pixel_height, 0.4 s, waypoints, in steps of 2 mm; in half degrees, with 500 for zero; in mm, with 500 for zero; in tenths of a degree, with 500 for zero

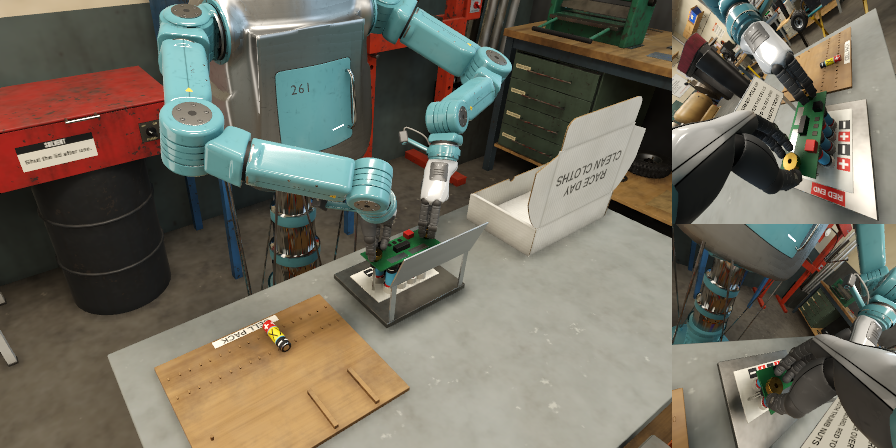R 79 573 775, 0 100 0, 38 0 93, 27, tips 16 26 124, 24 68 126, 6 68 125. L 191 575 856, 0 100 1, 18 -1 98, 28, tips 15 -25 124, 24 -69 125, 7 -69 125. Base. Camera 1557, 0 55 83, 100 0 0

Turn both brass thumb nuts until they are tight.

R375250488500401500499t500501500i500500500m500500500 L427228488499400499499t500500500i500500500m500501500 B500499500
